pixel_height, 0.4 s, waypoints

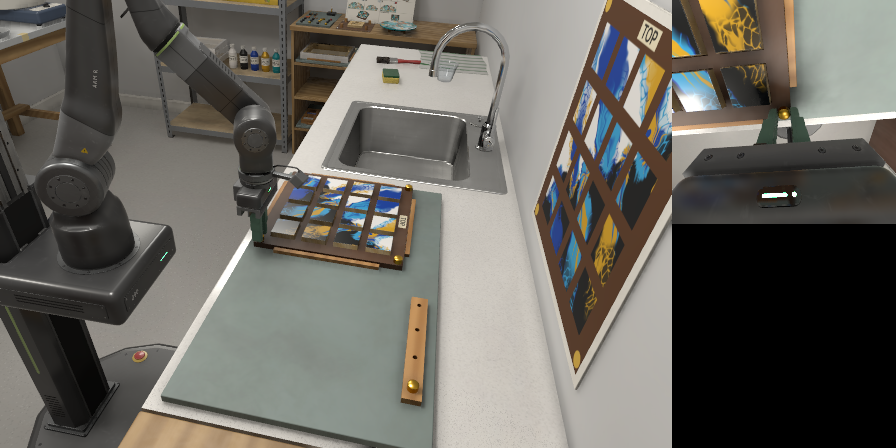R -131 593 797, -1 100 0, -20 0 -98, 18. Base. Camera 642, 3 58 82, 100 -5 0

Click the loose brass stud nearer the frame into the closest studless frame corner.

R263225075500500500513 B500500500
